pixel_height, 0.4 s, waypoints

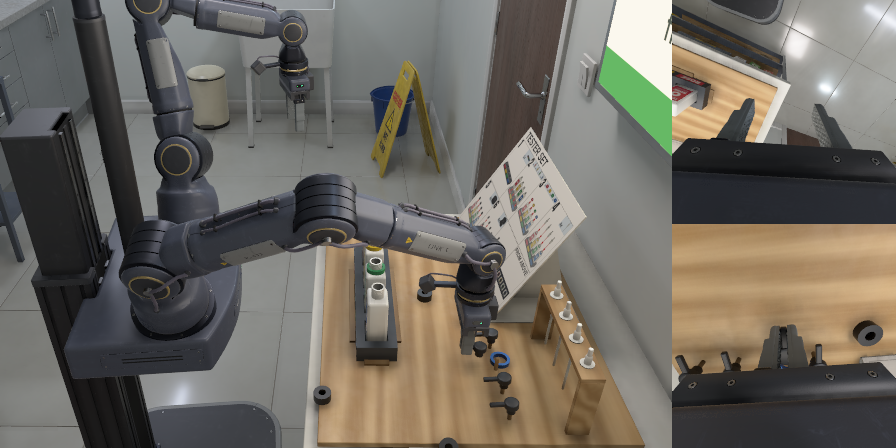R 249 851 905, 0 100 0, 2 0 100, 7. L -101 613 1444, 0 100 0, -31 0 95, 67. Base. Camera 907, 0 53 85, 100 0 0

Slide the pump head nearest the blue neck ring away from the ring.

R448351042500500501493 L295119295 B500500500
